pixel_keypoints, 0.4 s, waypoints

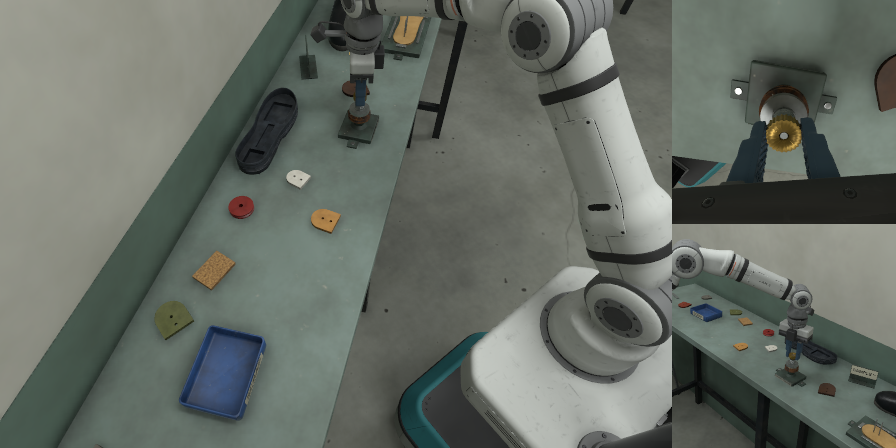R 54 -285 966, 1 57 82, 2 -82 57, 28. Camera 736, -1 -57 -82

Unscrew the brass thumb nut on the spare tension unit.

R524234499529312506516301492
